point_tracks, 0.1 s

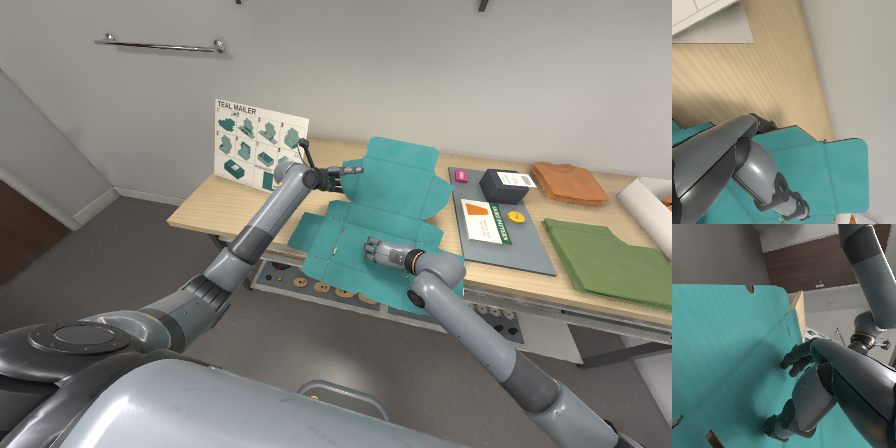R 148 90 697, 7 -6 100, -97 -22 6, 69, tips 14 4 123, 28 91 124, 6 89 125, -16 89 121. L 65 -154 708, 100 -8 6, 5 -5 -100, 86, tips 17 4 123, 28 -98 125, 6 -99 125, -18 -105 119. Base. Camera 1409, 0 -65 -76
0: (388.9, 260.5, 0.578)
1: (396.7, 255.1, 0.695)
2: (368.4, 248.6, 0.700)
3: (0.014, 0.004, 0.123)
4: (0.028, 0.091, 0.124)
5: (0.006, 0.089, 0.125)
6: (-0.016, 0.089, 0.121)
10: (317.6, 176.8, 0.701)
11: (358.2, 169.5, 0.655)
12: (353.2, 178.4, 0.761)
13: (0.017, 0.004, 0.123)
14: (0.028, -0.098, 0.125)
15: (0.006, -0.099, 0.125)
16: (-0.018, -0.105, 0.119)
base: (0.000, 0.000, 0.000)

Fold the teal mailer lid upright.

0: (388.9, 263.5, 0.588)
1: (396.8, 259.0, 0.705)
2: (368.1, 252.3, 0.710)
3: (0.026, 0.002, 0.124)
4: (0.028, 0.090, 0.125)
6: (-0.017, 0.089, 0.121)
10: (316.0, 177.8, 0.679)
11: (357.5, 174.6, 0.628)
12: (353.9, 178.0, 0.732)
14: (0.028, -0.097, 0.125)
15: (0.006, -0.098, 0.125)
16: (-0.017, -0.098, 0.121)
